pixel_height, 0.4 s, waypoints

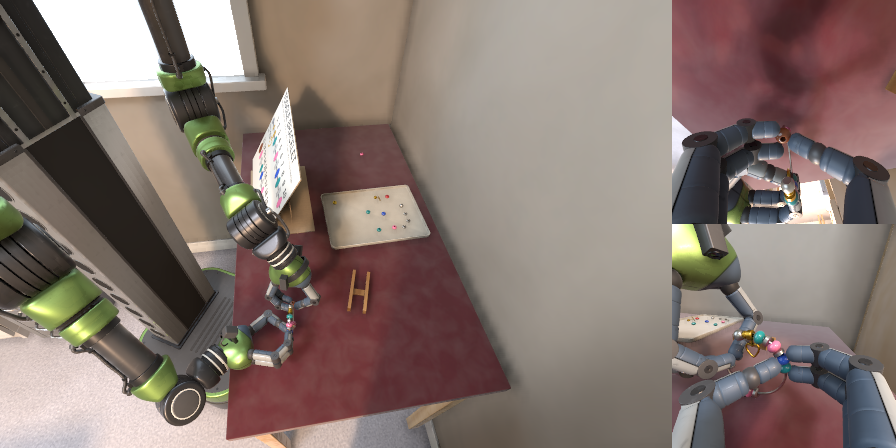R -78 668 250, 96 -1 28, 28 -16 -95, 5, tips 0 -11 128, 12 11 130, -12 11 131. L -84 685 314, 0 97 -26, 97 -6 -22, 5, tips 0 13 129, 12 -13 131, -12 -7 130. Base. Camera 732, 2 77 64, 100 -2 0

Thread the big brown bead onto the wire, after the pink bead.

R291331064500500500495t500503499i500495497m500497498 L292307045500500500495t500498499i500504499m500500500 B500500500
